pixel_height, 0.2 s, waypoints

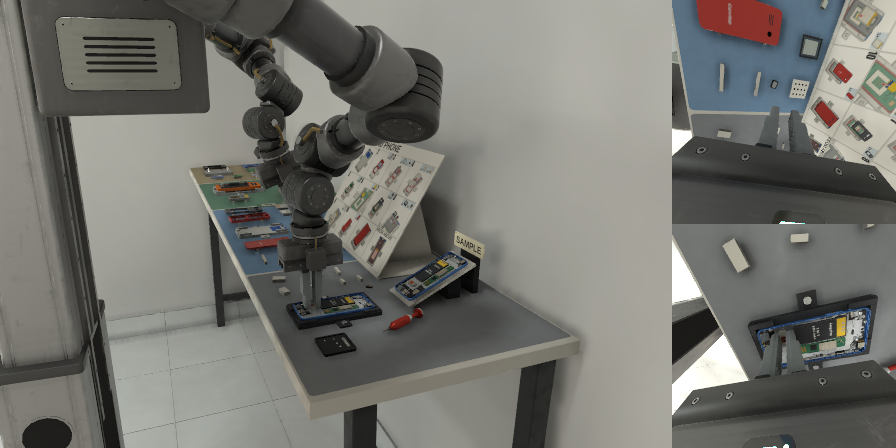R -47 406 852, 1 100 0, 93 -1 35, 8. L -95 297 1141, 31 94 15, 88 -34 32, 15. Base. Camera 430, 0 29 96, 100 0 0

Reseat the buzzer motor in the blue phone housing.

R311300023500500500498 L295204133 B500500500
